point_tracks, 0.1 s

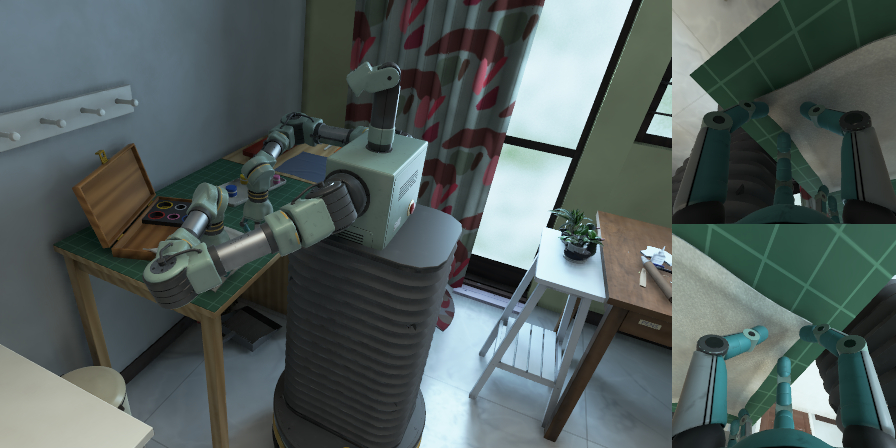R -245 51 1415, -8 86 51, 90 28 -33, 42, tips 0 -29 147, 25 14 147, -25 14 147. L -337 143 1247, -8 86 51, -90 -28 33, 41, tips 0 29 147, 25 -14 147, -25 -14 147. Base. Camera 817, 8 -86 -51
0: (257.4, 206.0, 1.354)
1: (249.5, 236.3, 1.426)
2: (266.0, 242.1, 1.405)
3: (0.000, -0.029, 0.147)
4: (0.025, 0.014, 0.147)
5: (-0.025, 0.014, 0.147)
10: (211.8, 238.2, 1.185)
11: (205.5, 270.7, 1.257)
12: (223.4, 277.8, 1.237)
13: (0.000, 0.029, 0.147)
14: (0.025, -0.014, 0.147)
15: (-0.025, -0.014, 0.147)
base: (0.000, 0.000, 0.000)

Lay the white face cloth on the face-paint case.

0: (255.9, 211.6, 1.357)
1: (248.0, 241.6, 1.428)
2: (264.5, 247.5, 1.408)
4: (0.025, 0.015, 0.147)
5: (-0.025, 0.015, 0.147)
10: (214.1, 241.3, 1.201)
11: (207.4, 273.2, 1.272)
12: (225.3, 280.3, 1.252)
